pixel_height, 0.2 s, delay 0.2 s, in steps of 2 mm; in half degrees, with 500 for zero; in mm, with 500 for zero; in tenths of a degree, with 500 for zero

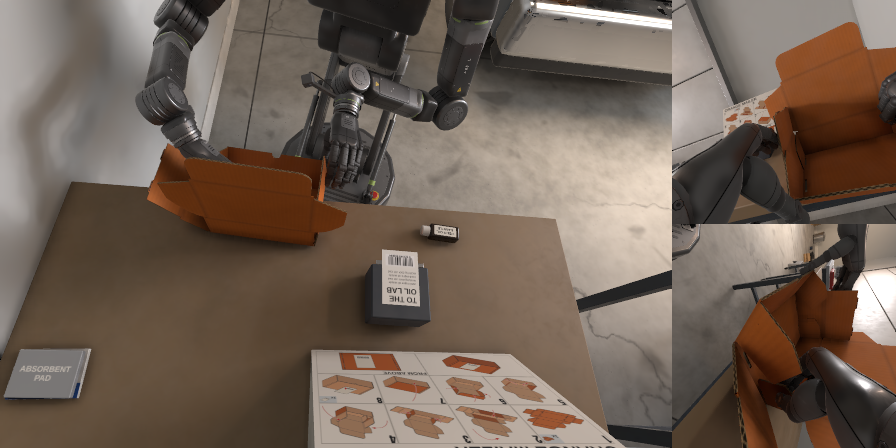R -194 724 374, -10 73 -68, 99 8 -6, 0, tips 13 41 123, 20 53 125, 4 52 123, -12 50 122, -27 51 109. L 48 697 448, -27 74 -62, -15 60 79, 95, tips 15 12 123, 20 -96 126, 4 -100 125, -12 -97 122, -28 -97 106. Base. Camera 1570, 9 90 42, 99 -10 0

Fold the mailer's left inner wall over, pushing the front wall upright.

R215203416502500500500t505524489i499484493m501495498r501497499l500500500 L324175439511500500459t501465504i501511503m500507501r500500500l499500500 B500500500
